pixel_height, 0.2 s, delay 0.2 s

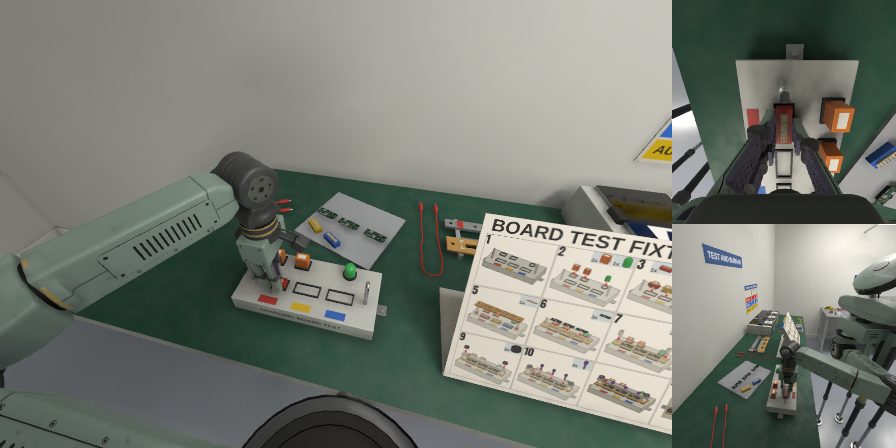R -132 470 335, 0 100 0, 25 0 97, 19. Base. Head -3 43. Camera 533, 0 68 73, 100 0 0

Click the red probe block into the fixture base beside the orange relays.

R273275066500500500510 B500500500
